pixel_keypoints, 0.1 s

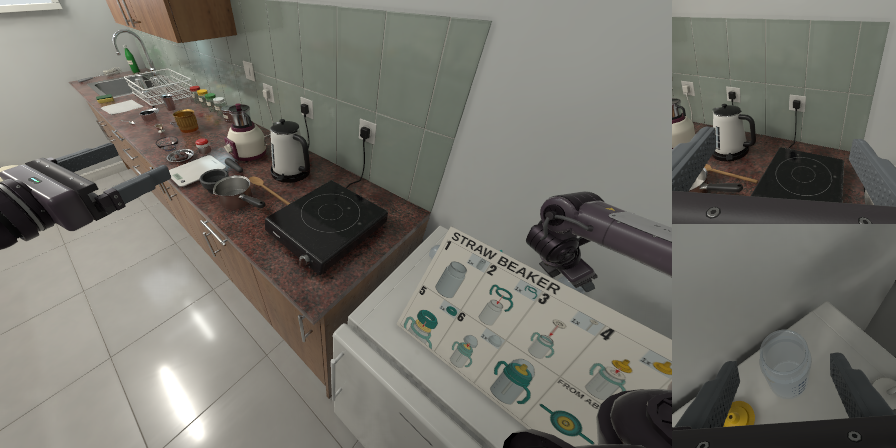R 589 121 672, 72 41 56, 18 67 -72, 74. L -305 -92 407, 46 -55 70, 89 35 -30, 110. Base. Camera 699, 0 -73 -68

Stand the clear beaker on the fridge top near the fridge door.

R723548505 L200467501
